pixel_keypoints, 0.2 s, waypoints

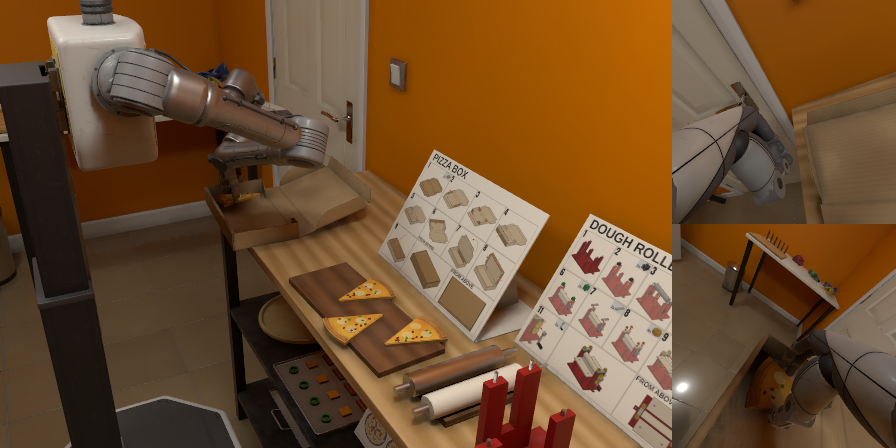R -309 -87 1909, -1 89 45, -36 -42 83, 59, tips 12 11 134, 26 89 136, 7 84 135, -11 45 64. L -162 -250 2008, 14 93 33, -76 32 -57, 0, tips 22 -47 87, 18 -52 135, 7 -48 81, -11 -43 71. Base. Camera 810, 0 -90 -44

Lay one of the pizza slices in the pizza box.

R394407504398470507394456501t499505500i499497500m500498500r500500500 L441322500445380500450378500t500500500i499501499m500501499r500500500 B500500500
